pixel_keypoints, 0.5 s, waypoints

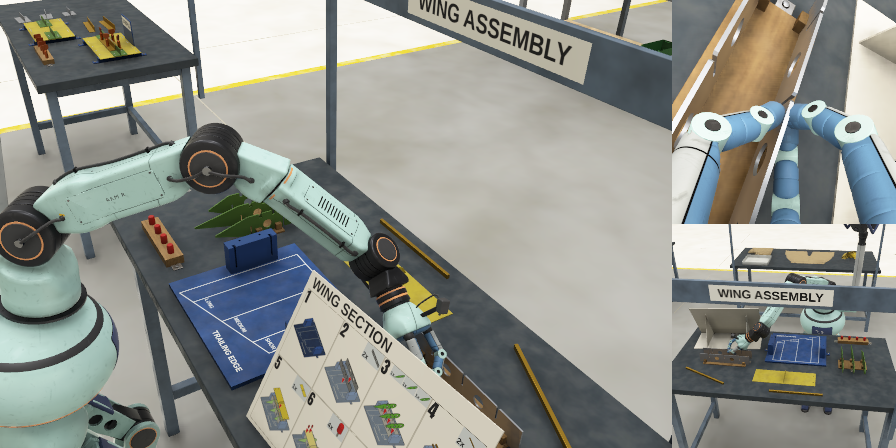R 171 286 1187, 39 89 -23, -86 27 -42, 0, tips 0 -8 146, 5 5 145, -5 5 145. Base. Camera 939, 1 -84 -54

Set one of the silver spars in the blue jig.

R561613494602696501574714485t500531477i467479465m533478463 B499500500
